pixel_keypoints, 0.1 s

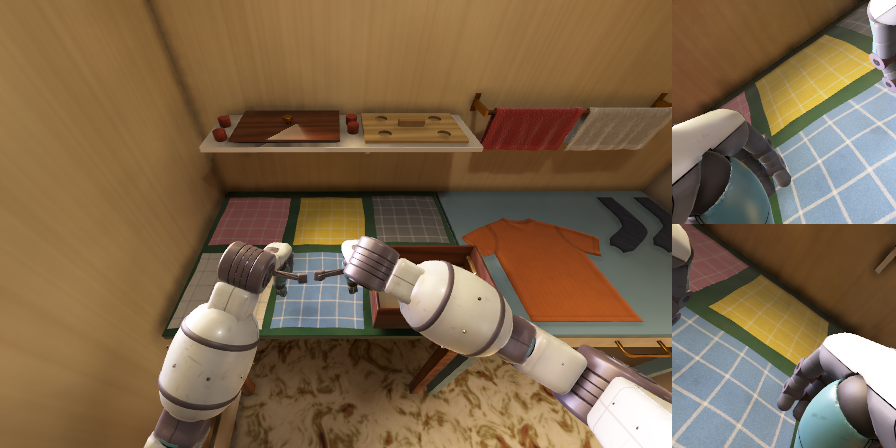R 44 147 719, 1 70 71, -2 -71 70, 52, tips 22 22 153, 30 94 154, 6 94 154. L -144 154 722, -1 70 71, 0 71 -70, 53, tips 22 -21 153, 30 -94 154, 6 -94 154. Base. Head 0 46. Camera 682, 0 -70 -72

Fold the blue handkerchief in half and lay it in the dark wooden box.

R516540509515594512514565504t500499500i500500500m500500500 L444540506448599502452561510t500500500i500500500m500500500 B500500500
